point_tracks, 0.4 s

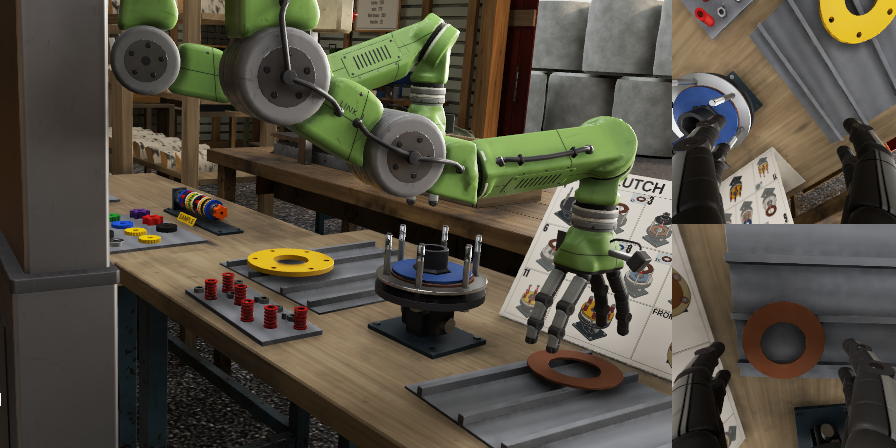R 340 149 1041, -6 97 22, -84 8 -54, 126, tips 18 -74 146, 18 74 147, -18 74 147, -18 -74 146. L 146 -59 1300, -6 97 22, 4 -22 97, 126, tips 18 74 146, 18 -73 147, -18 -74 147, -18 73 147. Base. Camera 1250, 6 -97 -22
0: (589.1, 246.8, 1.014)
1: (611.0, 321.8, 1.081)
2: (542.0, 337.8, 1.002)
3: (0.018, -0.074, 0.146)
4: (0.018, 0.074, 0.147)
5: (-0.018, 0.074, 0.147)
6: (-0.018, -0.074, 0.146)
10: (424.2, 120.2, 1.273)
11: (415.4, 182.0, 1.371)
12: (421.4, 196.8, 1.229)
13: (0.018, 0.074, 0.146)
14: (0.018, -0.073, 0.147)
15: (-0.018, -0.074, 0.147)
16: (-0.018, 0.073, 0.147)
base: (0.000, 0.000, 0.000)

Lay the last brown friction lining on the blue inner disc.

0: (588.9, 246.6, 1.014)
1: (610.9, 321.7, 1.081)
2: (541.8, 337.6, 1.002)
4: (0.018, 0.073, 0.147)
5: (-0.018, 0.073, 0.147)
6: (-0.018, -0.073, 0.147)
10: (420.8, 117.6, 1.309)
11: (423.3, 179.0, 1.403)
12: (405.2, 190.8, 1.268)
15: (-0.018, -0.073, 0.147)
